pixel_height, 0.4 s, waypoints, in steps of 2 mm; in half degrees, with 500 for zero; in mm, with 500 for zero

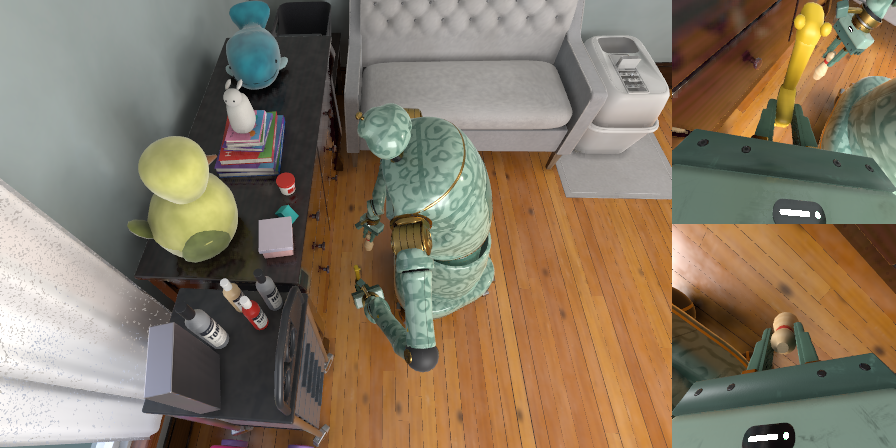R 56 1572 908, -15 97 -18, -75 1 66, 29. L 8 1405 587, -26 65 71, 94 1 33, 21. Camera 1833, -5 84 53, 100 6 0

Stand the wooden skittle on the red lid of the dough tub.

R367229161500509500471 L360286222498490499479
